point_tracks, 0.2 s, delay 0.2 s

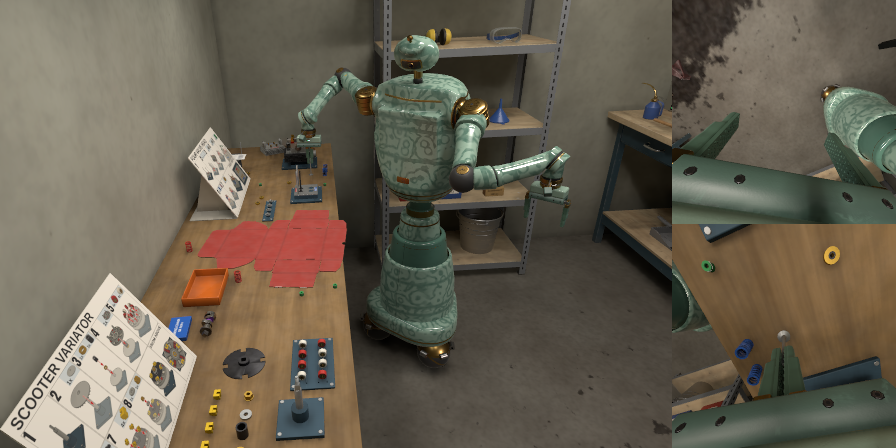R -123 -302 2247, 3 90 44, -100 -1 8, 3. L 711 -19 1610, 4 89 46, -76 -27 59, 110. Base. Camera 832, -4 -89 -46
0: (307.9, 135.0, 2.194)
1: (311.7, 159.7, 2.246)
2: (306.8, 159.7, 2.248)
10: (548.9, 184.9, 1.555)
11: (524.1, 212.6, 1.648)
12: (563.1, 222.5, 1.571)
base: (0.000, 0.000, 0.000)

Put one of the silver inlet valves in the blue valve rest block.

0: (307.8, 129.6, 2.182)
1: (311.2, 154.5, 2.235)
2: (307.0, 154.5, 2.236)
10: (549.0, 185.0, 1.554)
11: (524.2, 212.6, 1.648)
12: (563.2, 222.6, 1.571)
